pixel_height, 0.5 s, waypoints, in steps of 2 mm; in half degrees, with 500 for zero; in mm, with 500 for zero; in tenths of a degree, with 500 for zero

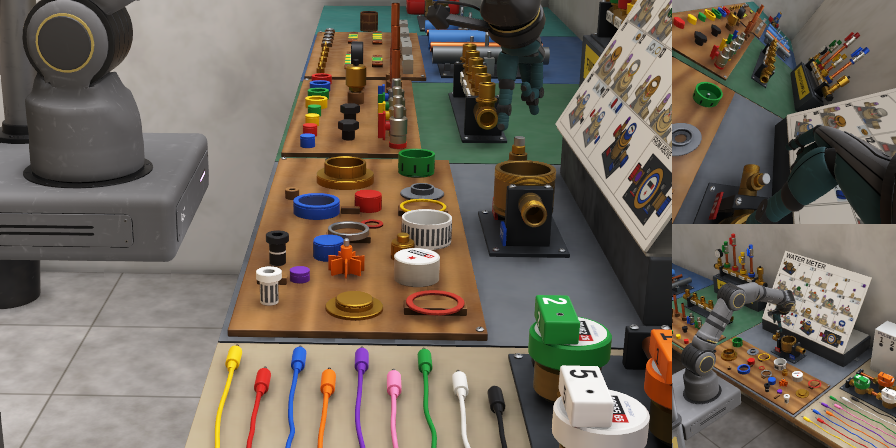R 222 314 1321, 1 100 -2, 53 1 85, 60, tips 13 -10 103, 13 88 104, 5 36 65. Base. Camera 1264, 0 32 95, 100 0 0

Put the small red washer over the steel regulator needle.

R489133464501512500478t500517490i500485491m500501498 B500500500
